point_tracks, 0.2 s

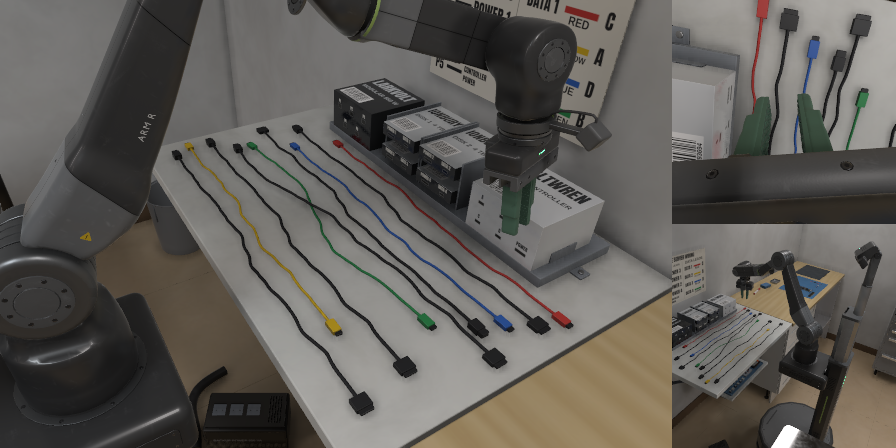R 246 -5 733, 9 86 51, -69 42 -59, 23. Base. Camera 575, 1 -80 -59
0: (523.2, 137.0, 0.671)
1: (522.7, 212.8, 0.745)
2: (507.5, 225.9, 0.720)
base: (0.000, 0.000, 0.000)

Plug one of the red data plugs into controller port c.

0: (556.4, 159.9, 0.658)
1: (555.5, 236.8, 0.728)
2: (537.7, 249.3, 0.705)
